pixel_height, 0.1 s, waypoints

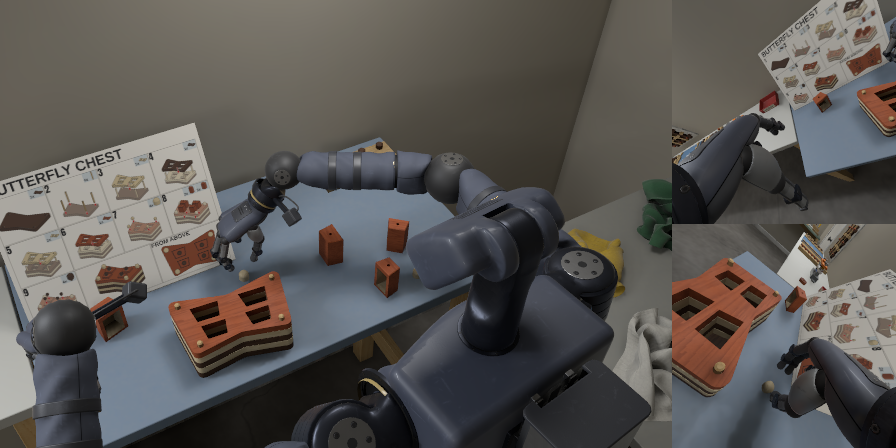R -183 1087 988, 0 100 0, -93 0 -36, 35, tips 15 22 124, 24 72 125, 6 72 125, -10 40 66, -22 39 59. L -377 896 612, 0 100 0, 66 1 -75, 96, tips 15 13 123, 24 -105 124, 6 -106 126, -10 -40 66, -21 -39 59. Base. Camera 1147, 1 71 71, 100 -1 0

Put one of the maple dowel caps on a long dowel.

R241262051500500501499t500500500i500501500m500500500r500500500l500500500 L075359252499500500500t500500500i500500501m500500500r500500499l500500500 B500500500
